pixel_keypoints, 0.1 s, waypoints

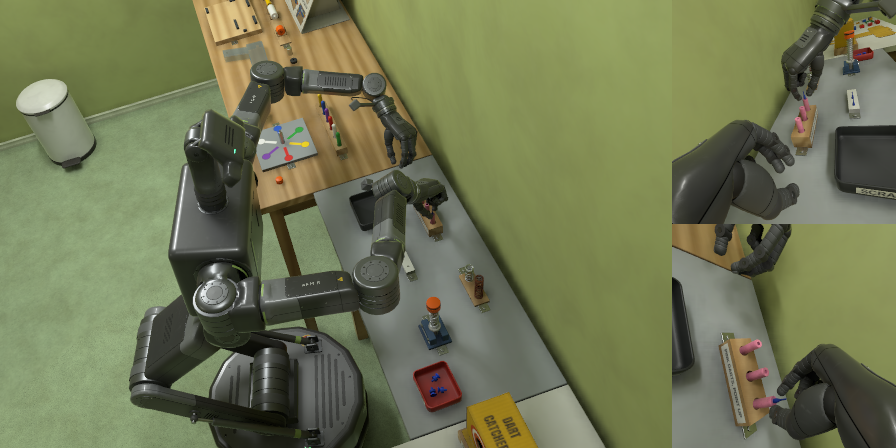R 254 -35 1806, 39 66 64, 53 -73 43, 5, tips 15 33 124, 16 61 125, 6 44 74, -10 41 66, -21 39 59. L 178 -178 1941, 3 90 43, -70 -29 65, 20, tips 15 -30 124, 24 -65 126, 6 -64 125, -10 -40 66, -21 -39 60. Base. Camera 1466, -14 -63 -76

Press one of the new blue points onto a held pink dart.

R580430499593482500595475498t500500500i500500500m500500499r500500500l500500500 L561345500555403501567409499t500500500i500500499m500500500r500500500l500500500 B500500500
